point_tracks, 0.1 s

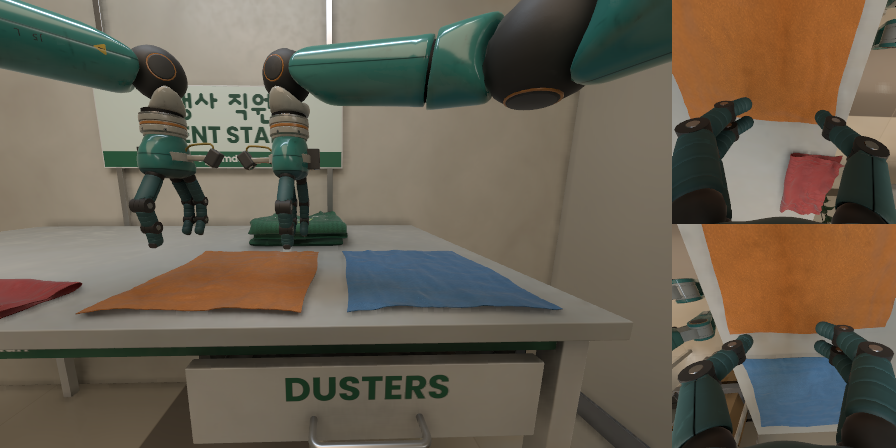R -71 14 372, 1 99 15, 0 -15 99, 69, tips 0 -44 146, 12 42 146, -12 43 146. L -263 11 370, 0 99 16, 0 16 -99, 70, tips 0 44 146, 12 -43 147, -12 -43 147. Base. Head 0 9. Camera 957, 0 -99 -15
0: (289.5, 156.5, 0.353)
1: (286.4, 237.0, 0.328)
2: (296.8, 226.7, 0.416)
3: (0.000, -0.044, 0.146)
4: (0.012, 0.042, 0.146)
5: (-0.012, 0.043, 0.146)
10: (166.7, 154.4, 0.351)
11: (153.9, 235.6, 0.325)
12: (192.4, 225.2, 0.414)
13: (0.000, 0.044, 0.146)
14: (0.012, -0.043, 0.147)
15: (-0.012, -0.043, 0.147)
base: (0.000, 0.000, 0.000)
head: (-0.001, 0.150)

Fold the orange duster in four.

0: (287.6, 163.9, 0.367)
1: (284.5, 241.7, 0.342)
2: (295.0, 230.7, 0.430)
3: (0.000, -0.043, 0.146)
4: (0.012, 0.043, 0.146)
10: (169.2, 161.9, 0.364)
11: (156.9, 240.5, 0.338)
12: (193.9, 229.3, 0.428)
head: (-0.003, 0.150)
